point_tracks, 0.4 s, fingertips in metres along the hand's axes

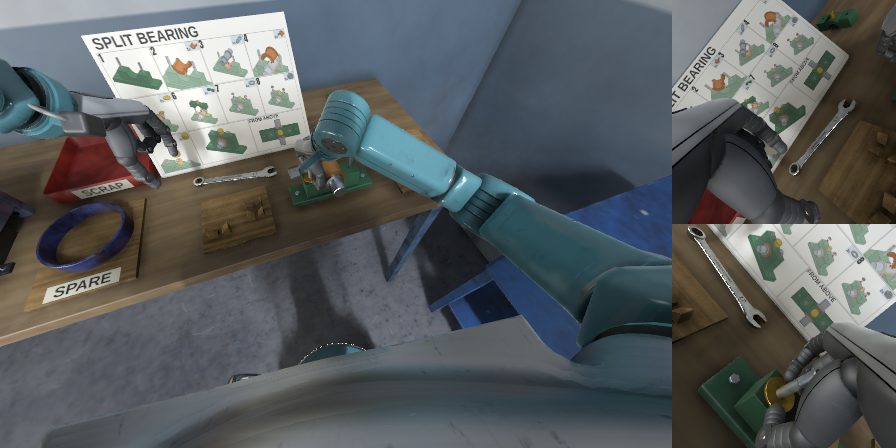R -58 -109 533, -1 53 85, -50 -73 46, 17, tips 17 24 107, 17 67 108, 6 45 64. L -293 -102 379, 0 53 85, -1 85 -53, 40, tips 16 -9 124, 15 -84 126, 6 -43 74. Base. Camera 447, 0 -53 -85
0: (305.3, 133.2, 0.432)
1: (314.3, 182.2, 0.525)
2: (307.2, 172.2, 0.542)
3 thumb: (0.017, 0.024, 0.107)
4 index: (0.017, 0.067, 0.108)
5 middle: (0.006, 0.045, 0.064)
10: (97.9, 89.5, 0.277)
11: (154.0, 175.9, 0.363)
12: (168.7, 151.0, 0.395)
13 thumb: (0.016, -0.009, 0.124)
14 index: (0.015, -0.084, 0.126)
15 middle: (0.006, -0.043, 0.074)
base: (0.000, 0.000, 0.000)

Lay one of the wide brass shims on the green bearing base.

0: (305.3, 133.8, 0.433)
1: (315.6, 184.3, 0.523)
2: (306.2, 171.1, 0.546)
3 thumb: (0.014, 0.016, 0.107)
4 index: (0.015, 0.078, 0.107)
5 middle: (0.006, 0.044, 0.069)
10: (98.1, 89.5, 0.278)
11: (154.1, 175.8, 0.363)
12: (168.8, 151.0, 0.395)
